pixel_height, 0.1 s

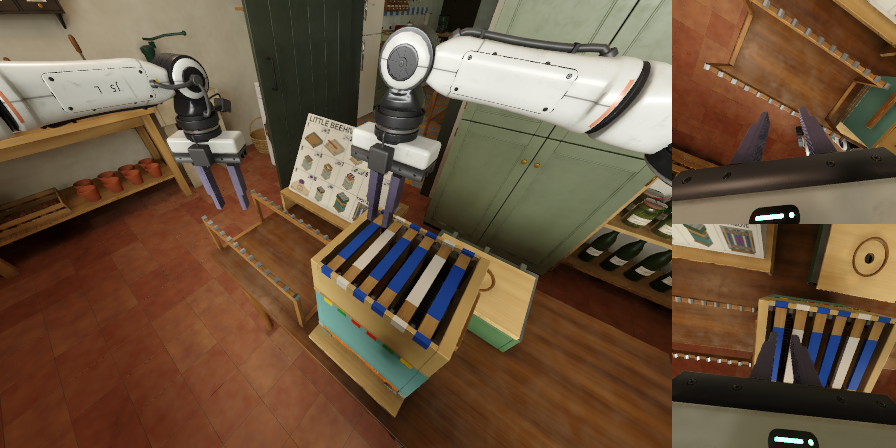R 88 303 336, 0 100 0, 76 0 -64, 23. L -250 340 425, 0 100 0, 100 0 -3, 50. Base. Camera 649, 0 69 72, 100 0 0

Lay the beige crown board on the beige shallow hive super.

R399213354500500500503 L234201303501500500500 B500500500
